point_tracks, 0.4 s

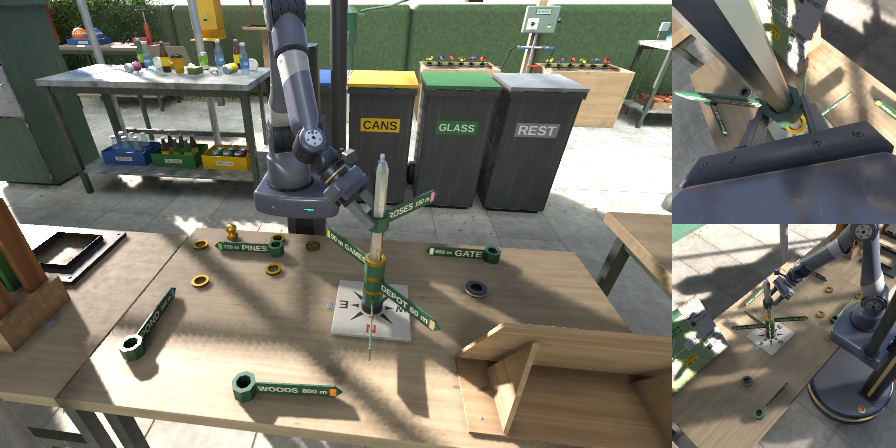R 89 -15 839, 67 74 2, -50 47 -73, 48. Base. Camera 729, 0 -84 -54
0: (338.8, 177.7, 0.836)
1: (379.6, 209.8, 0.864)
2: (367.2, 223.3, 0.815)
base: (0.000, 0.000, 0.000)

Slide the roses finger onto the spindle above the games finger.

0: (338.2, 208.2, 0.880)
1: (376.2, 239.0, 0.903)
2: (366.5, 250.8, 0.862)
